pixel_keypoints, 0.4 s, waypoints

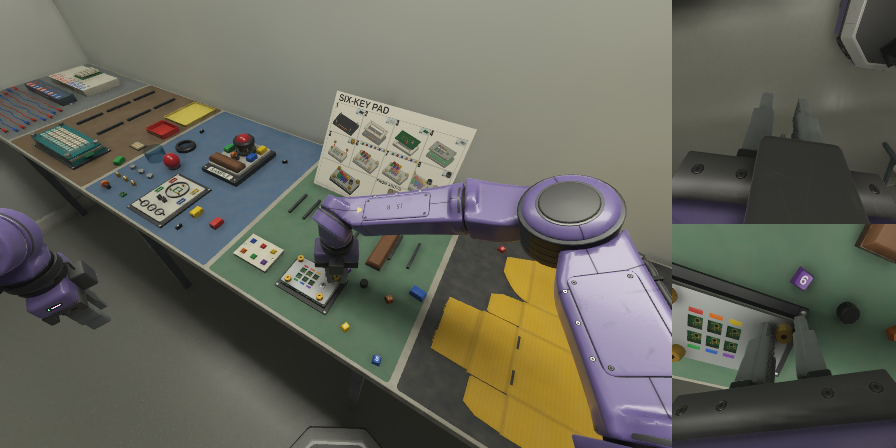R 2 128 687, 0 66 75, 100 2 -2, 23. L -433 162 507, 0 66 75, 63 58 -51, 24. Base. Camera 638, 0 -66 -75

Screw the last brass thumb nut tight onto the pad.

R500532500496587481503566519 L210581500 B500500500
